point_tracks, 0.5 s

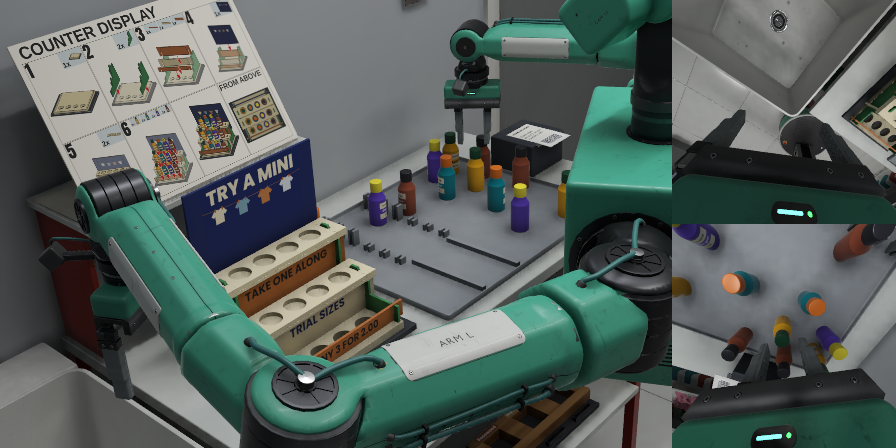R 287 -180 2054, 9 88 46, -98 -1 22, 43. L -227 163 1193, 8 88 46, 32 -46 83, 110. Base. Camera 939, -8 -88 -46
0: (471.1, 81.9, 1.998)
1: (488.0, 136.3, 2.047)
2: (457.6, 136.5, 2.061)
10: (129.5, 272.5, 1.138)
11: (171.6, 328.2, 1.247)
12: (120.3, 390.1, 1.139)
base: (0.000, 0.000, 0.000)

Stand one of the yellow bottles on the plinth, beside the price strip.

0: (470.5, 82.1, 1.996)
1: (487.4, 136.6, 2.045)
2: (456.9, 136.8, 2.058)
10: (129.4, 272.6, 1.138)
11: (171.5, 328.2, 1.247)
12: (120.3, 390.2, 1.139)
